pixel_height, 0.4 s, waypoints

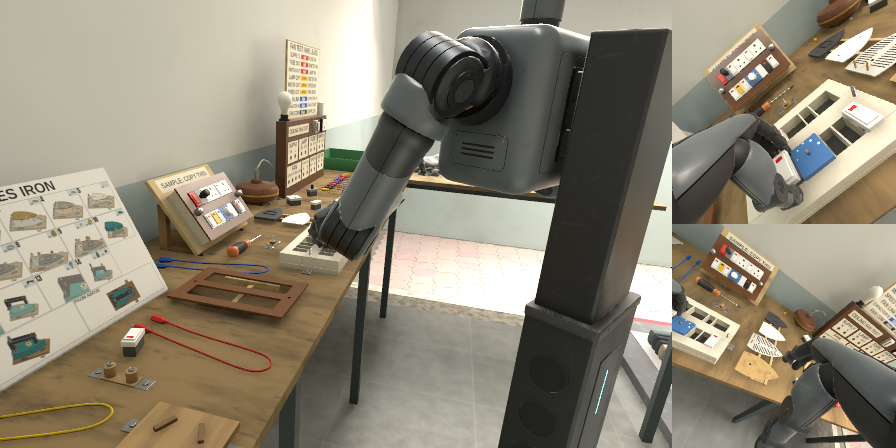R 227 232 1361, 1 100 -1, -88 2 47, 96, tips 17 -13 122, 29 106 123, 6 107 125, -18 107 121. L 6 407 1131, 0 100 2, 95 0 -32, 43, tips 17 -12 124, 26 -72 125, 6 -71 125, -14 -43 57. Base. Camera 463, 2 30 95, 100 -6 0

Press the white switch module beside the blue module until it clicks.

R404167231t500500500i500500500m500500500r500500500 L328234077500499500529t500514500i501481500m500479500r500503507 B500500500
